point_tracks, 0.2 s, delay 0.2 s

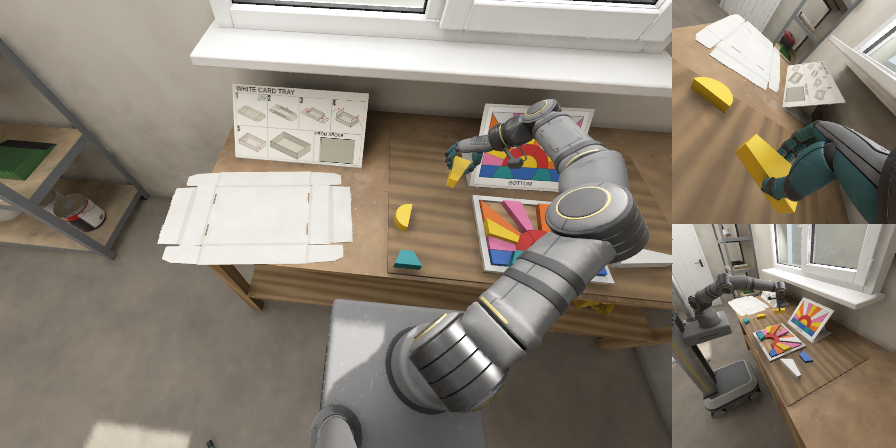R 336 -155 764, 0 51 86, -88 -41 24, 30, tips 13 16 105, 17 58 105, 3 60 105. Base. Camera 691, 0 -51 -86
0: (476.5, 131.8, 0.661)
1: (466.5, 169.8, 0.758)
2: (448.5, 163.3, 0.770)
3: (0.013, 0.016, 0.105)
4: (0.017, 0.058, 0.105)
5: (0.003, 0.060, 0.105)
base: (0.000, 0.000, 0.000)

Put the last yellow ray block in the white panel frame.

0: (477.7, 132.0, 0.660)
1: (464.8, 169.0, 0.759)
2: (452.0, 164.3, 0.767)
3: (0.014, 0.028, 0.103)
4: (0.017, 0.052, 0.104)
5: (0.003, 0.056, 0.104)
base: (-0.028, -0.083, -0.001)
